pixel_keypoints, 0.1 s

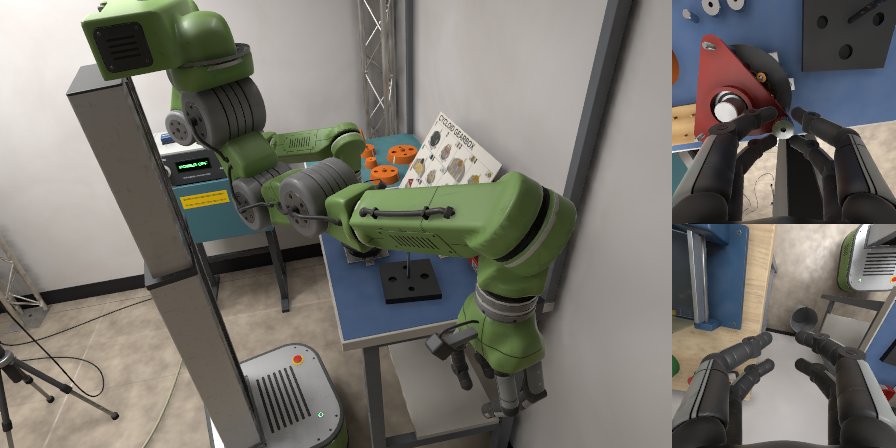R 192 206 519, 10 82 56, -38 -48 79, 25, tips 18 -20 146, 18 21 146, -18 21 146, -18 -20 147. L 51 13 1121, 11 82 56, -4 56 -82, 14, tips 19 15 147, 18 -15 147, -18 -15 147, -18 15 147. Base. Camera 759, -11 -82 -56

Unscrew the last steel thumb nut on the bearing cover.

R662645500t500500500i500500500m500500500r500500500 L514448501514512500522499501t500500500i500499500m500500500r500501500 B500500500
